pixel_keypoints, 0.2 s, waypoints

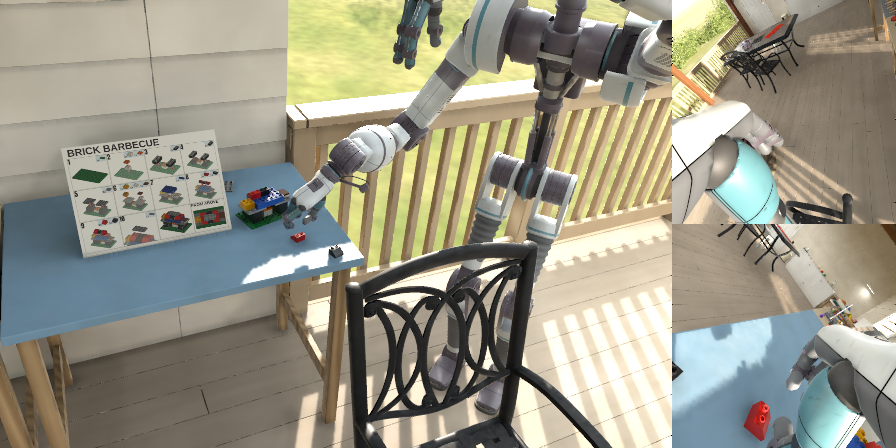R -116 4 1731, -39 72 58, -67 21 -71, 22, tips 24 28 133, 25 88 135, 9 54 93. L 158 -332 1100, -7 83 56, 53 -44 72, 119, tips 21 14 152, 30 -130 154, 6 -130 154. Base. Camera 1803, 7 -83 -56

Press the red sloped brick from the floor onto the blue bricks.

R471449511464501499457504502t500500500i500500500m500500500 L593139500598223500566248500i500500500m500500500 B500500500
